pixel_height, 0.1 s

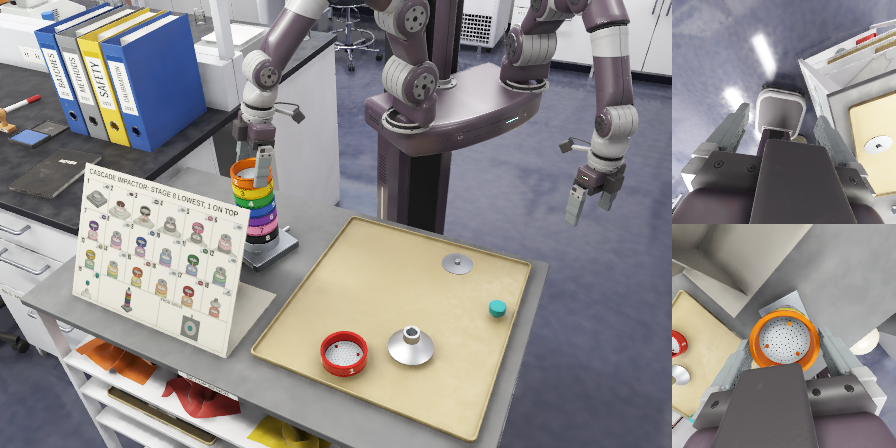R -210 652 1020, -21 97 -11, -47 0 88, 94. L 538 770 990, 0 100 0, -87 0 -49, 94. Base. Camera 877, -2 62 78, 100 4 0

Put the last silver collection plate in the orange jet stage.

R249160249 L588210107500500500500 B500500500
